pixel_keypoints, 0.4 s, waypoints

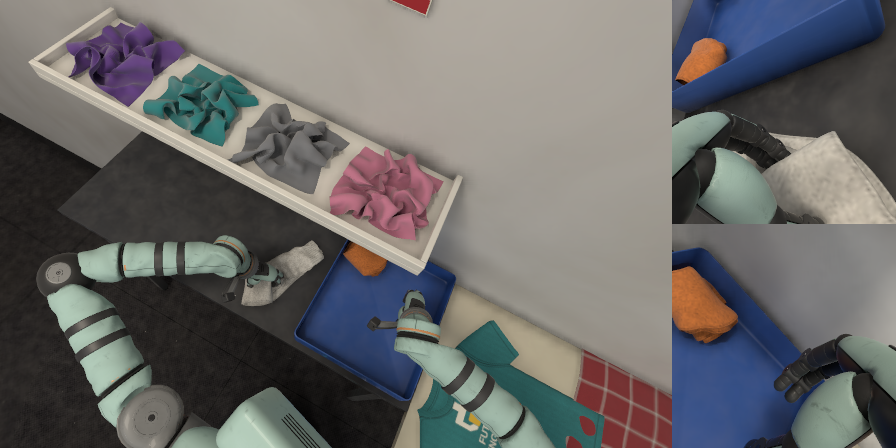R 159 205 847, -12 45 89, 46 -77 45, 43, tips 12 11 105, 17 67 105, 3 67 105. L -194 159 951, -29 46 84, -94 4 -34, 46, tips 13 -10 105, 18 -69 105, 4 -69 105. Base. Camera 1776, 12 -45 -89

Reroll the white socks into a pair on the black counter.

R582608501561648499572609502t500500500i500500500m500499500 L424567499408592502437587501t500504500i500496500m500496500 B500500500
